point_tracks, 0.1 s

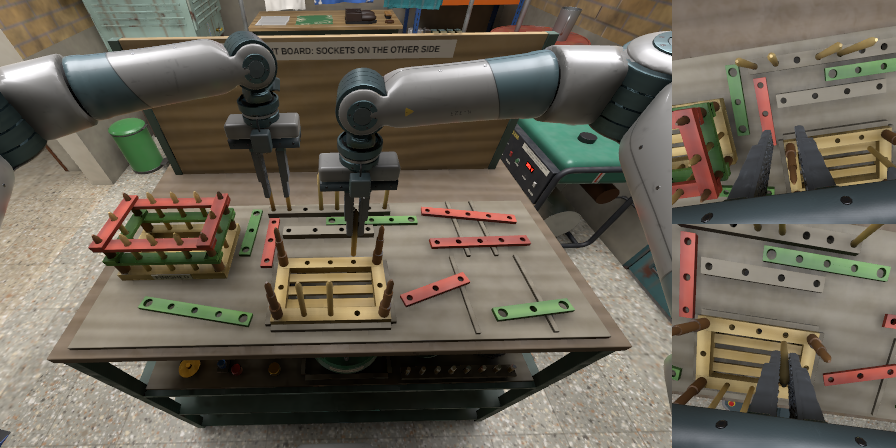R 39 8 589, 1 67 74, 100 -2 1, 11. L -130 -74 637, 2 69 72, 100 -2 0, 30. Base. Camera 602, -1 -68 -73
0: (356.7, 180.6, 0.500)
1: (346.4, 227.0, 0.588)
2: (361.6, 226.7, 0.589)
10: (265.6, 140.4, 0.550)
11: (287.3, 189.2, 0.637)
12: (264.5, 189.7, 0.637)
base: (0.000, 0.000, 0.000)

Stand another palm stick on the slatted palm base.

0: (358.1, 208.4, 0.454)
1: (349.6, 254.7, 0.542)
2: (360.3, 254.5, 0.542)
10: (285.4, 126.5, 0.589)
11: (303.1, 173.9, 0.677)
12: (281.6, 174.3, 0.676)
